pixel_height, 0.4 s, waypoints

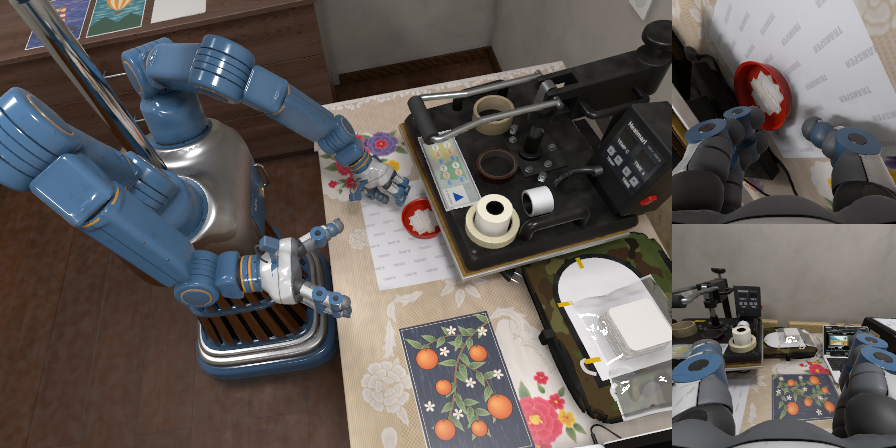R -102 673 347, 100 7 7, 7 -1 -100, 115, tips 0 -72 116, 15 70 117, -15 70 117. L -8 979 688, 52 82 -24, -74 57 35, 33, tips 0 29 116, 15 -27 117, -15 -27 117. Camera 1053, -12 84 53, 99 15 0

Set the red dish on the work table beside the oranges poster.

R334265380 L404207037500500500501t500500500i500500500m500500500
